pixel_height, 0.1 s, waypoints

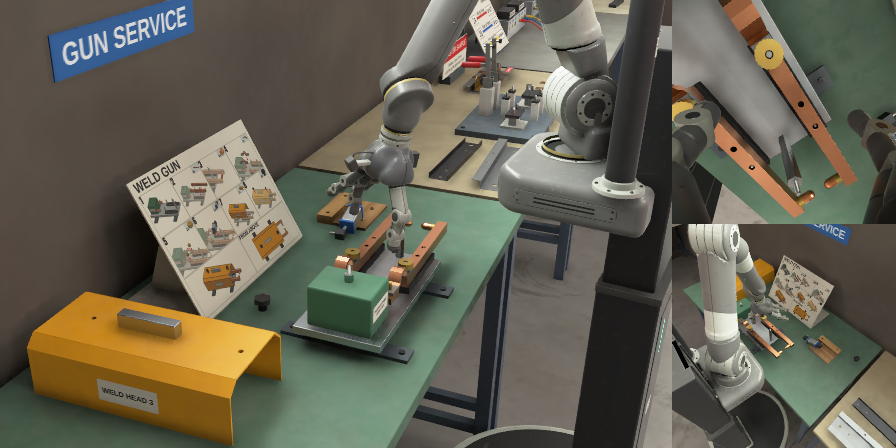R 78 703 1509, -19 98 5, -50 -14 86, 121, tips 0 -73 177, 30 122 160, 0 72 179, -30 122 159. Base. Camera 851, 0 42 91, 100 0 0

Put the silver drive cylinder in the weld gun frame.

R347197134496551525520t500490499i500503497m500509499r500503497 B500500500
